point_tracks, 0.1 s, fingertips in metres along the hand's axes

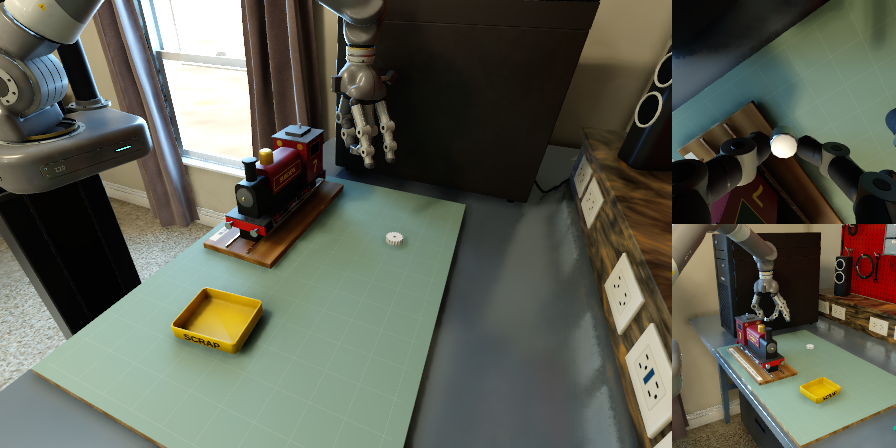R 46 -190 828, -2 83 55, 51 48 -71, 20, tips 0 -23 176, 30 95 176, 0 20 178, -30 100 175. Base. Camera 456, 2 -83 -55
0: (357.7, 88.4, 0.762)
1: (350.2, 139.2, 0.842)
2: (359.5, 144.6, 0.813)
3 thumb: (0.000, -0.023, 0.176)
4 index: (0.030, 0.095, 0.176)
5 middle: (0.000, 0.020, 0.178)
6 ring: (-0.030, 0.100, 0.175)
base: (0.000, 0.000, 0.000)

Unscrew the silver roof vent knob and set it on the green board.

0: (363.1, 105.3, 0.781)
1: (359.4, 154.1, 0.857)
2: (360.9, 158.2, 0.837)
3 thumb: (0.000, -0.011, 0.172)
5 middle: (0.000, 0.004, 0.172)
